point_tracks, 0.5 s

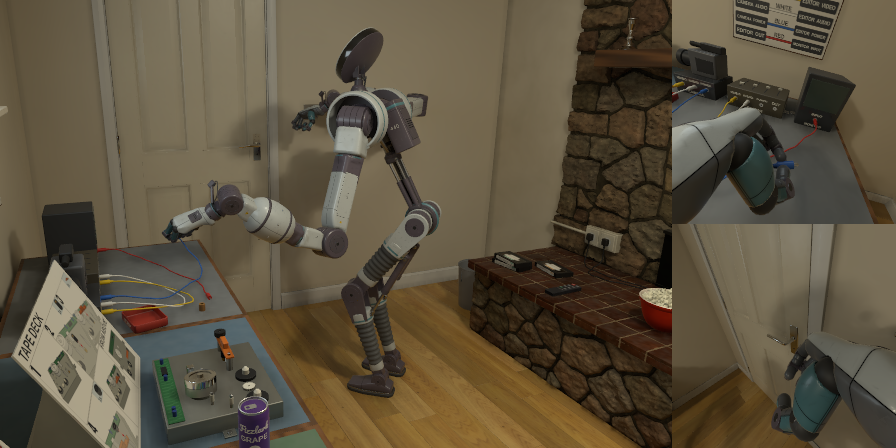R -191 -493 2892, -35 91 -22, -79 -17 58, 14, tips 24 35 133, 26 83 135, 9 55 93. L -560 50 1903, -52 56 64, 66 -21 72, 0, tips 25 -41 133, 28 -68 135, 9 -55 80. Base. Camera 1446, 1 -96 -28
0: (307.1, 110.5, 2.918)
1: (301.3, 130.3, 2.882)
2: (296.5, 129.9, 2.901)
3: (0.024, 0.035, 0.133)
4: (0.026, 0.083, 0.135)
5: (0.009, 0.055, 0.093)
10: (186.5, 217.9, 1.826)
11: (177.1, 236.8, 1.911)
12: (172.1, 238.1, 1.896)
13: (0.025, -0.041, 0.133)
14: (0.028, -0.068, 0.135)
15: (0.009, -0.055, 0.080)
base: (0.000, 0.000, 0.000)

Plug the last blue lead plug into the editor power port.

0: (307.1, 110.5, 2.918)
1: (301.3, 130.3, 2.882)
2: (296.6, 129.9, 2.902)
10: (176.3, 210.9, 1.805)
11: (160.8, 232.1, 1.870)
12: (156.7, 233.7, 1.852)
13: (0.026, -0.049, 0.130)
14: (0.029, -0.061, 0.132)
15: (0.009, -0.056, 0.079)
